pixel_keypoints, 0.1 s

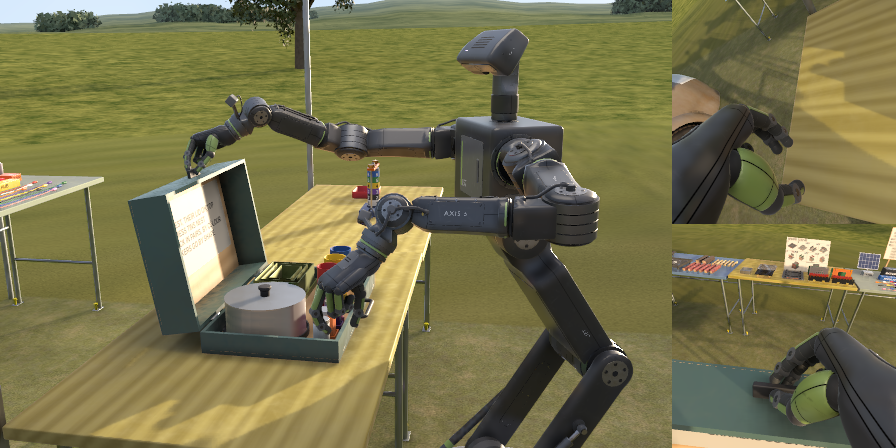R -366 -142 1758, -32 91 -24, -91 -22 36, 3, tips 15 37 124, 24 55 125, 6 55 125, -10 40 62, -21 39 55. L 7 179 1240, 2 97 24, 94 -10 33, 39, tips 15 -20 124, 23 -74 125, 6 -74 125, -10 -40 66, -21 -39 60. Base. Camera 668, -2 -97 -24

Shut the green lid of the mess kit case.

R375355500360417501355415499t503526489i496485494m499486493r500500497l500500499 L502551500t500500500r500500500l500500500 B500500500
